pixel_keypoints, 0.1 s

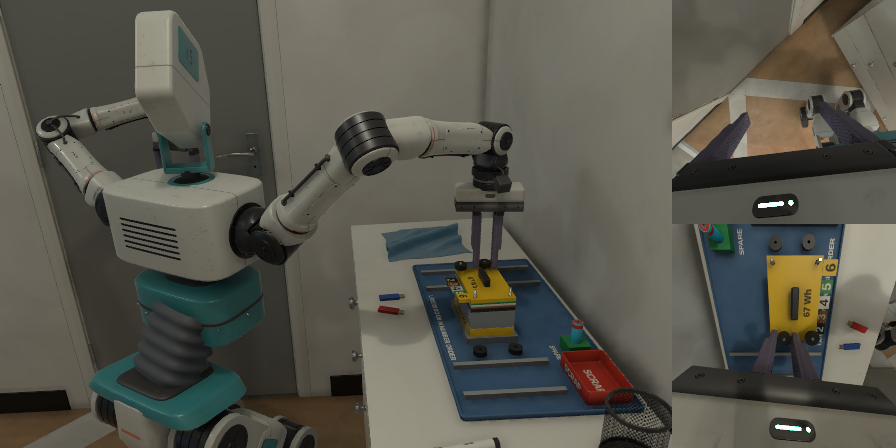R 310 78 1107, 5 93 37, -99 0 15, 24. L -461 -110 1592, 6 93 37, 85 14 -50, 128. Base. Camera 610, -6 -93 -37

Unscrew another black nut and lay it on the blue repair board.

R650473500656553502638555497 L339385500 B500500500
